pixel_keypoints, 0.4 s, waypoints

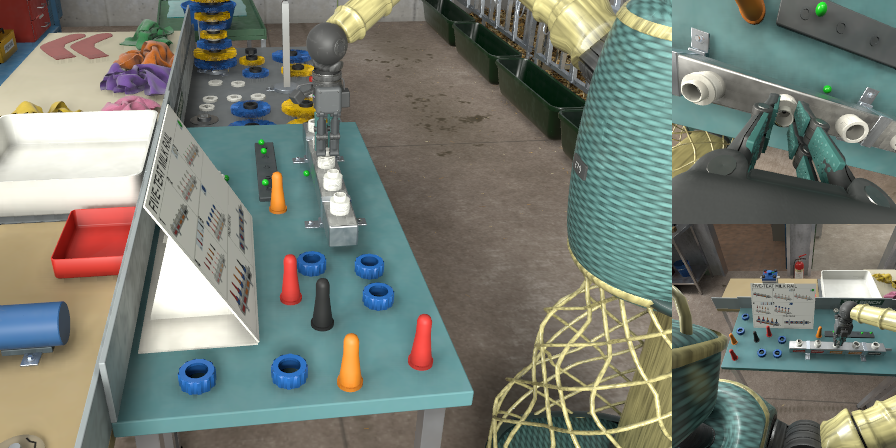R -21 -179 1524, -1 87 50, -14 -49 86, 22. Base. Camera 717, 2 -87 -50

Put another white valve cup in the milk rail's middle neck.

R490308501491388503489378499 B500500500
